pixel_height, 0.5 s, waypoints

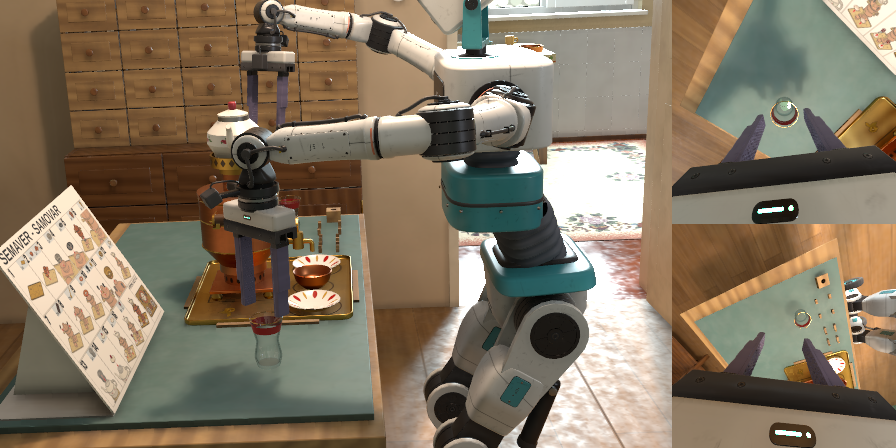R -186 389 2270, -7 99 -12, 86 0 -51, 71. L -141 550 1445, 0 100 0, -70 0 71, 73. Base. Camera 675, -1 28 96, 100 4 0

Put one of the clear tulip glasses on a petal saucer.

R266119286 L264318096500500500500 B500500500
